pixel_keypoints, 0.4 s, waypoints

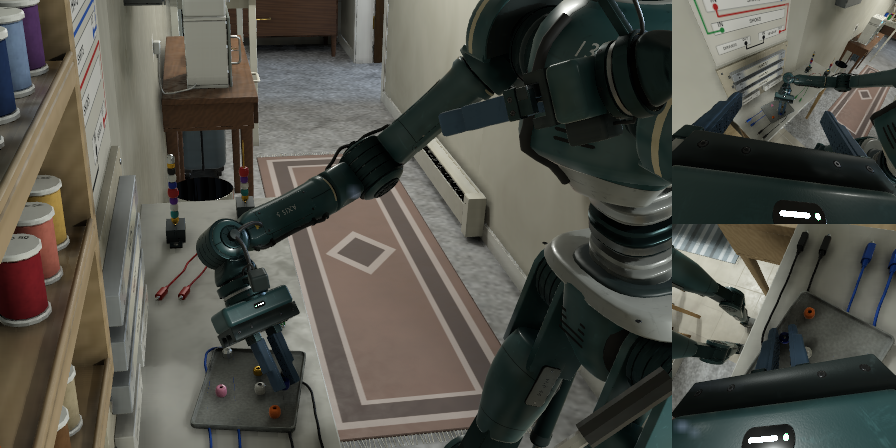R -72 215 1146, 43 89 -13, -75 27 -60, 14. L 144 -102 761, -68 12 72, 69 -22 69, 110. Base. Camera 719, 2 -90 -43

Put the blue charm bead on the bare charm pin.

R429473574450586555430589567 L773286500 B500500500
